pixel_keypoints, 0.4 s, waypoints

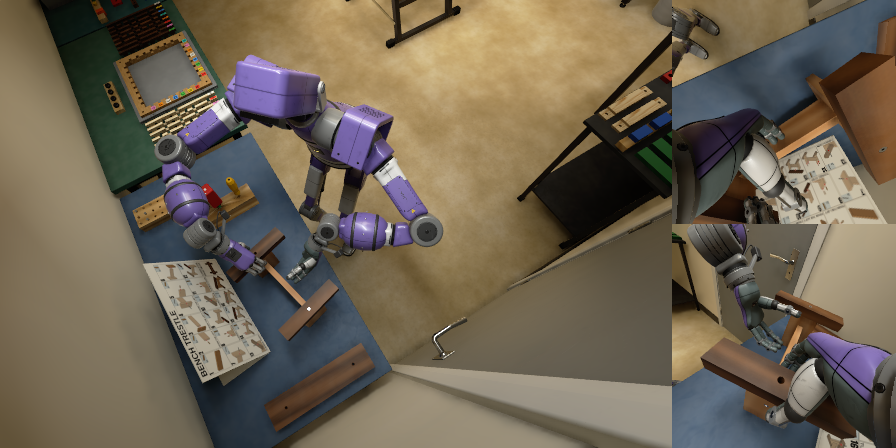R -272 108 1184, 17 13 98, 74 64 -21, 62, tips 15 8 124, 21 85 125, 4 86 126, -13 86 121. L -142 178 1168, -72 68 -11, -9 -24 -97, 90, tips 15 6 124, 21 -100 126, 4 -100 125, -13 -100 122. Base. Camera 2111, -6 -36 -93

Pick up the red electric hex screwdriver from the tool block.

R403544500411535499426557501t500500500i500500500m500500500r500500500 L486543576459573576464582559t500500500i500500500m500500500r500500500
